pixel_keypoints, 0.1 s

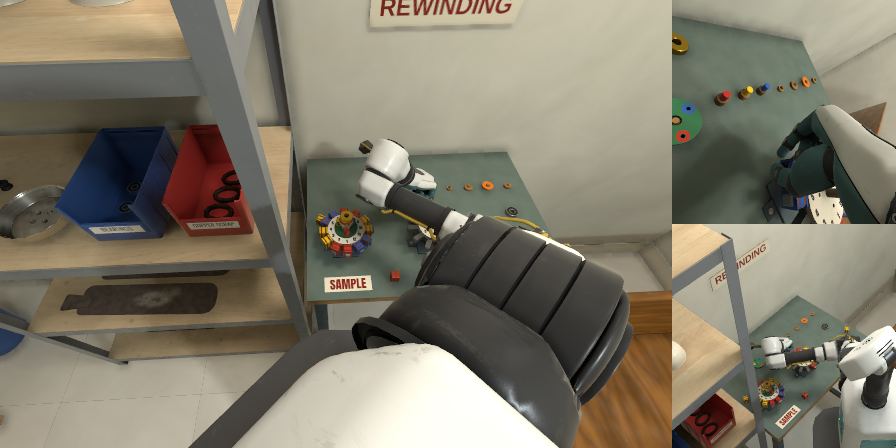R 204 -58 823, 9 68 73, 83 -45 32, 1, tips 16 35 123, 16 59 124, 6 44 73, -10 40 65, -21 39 59. Base. Head -45 55. Camera 1528, 0 -57 -82

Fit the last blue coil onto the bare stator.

R579413497573469499577466496t501509498i501492498m500500498r500500498l501500498 B500500500
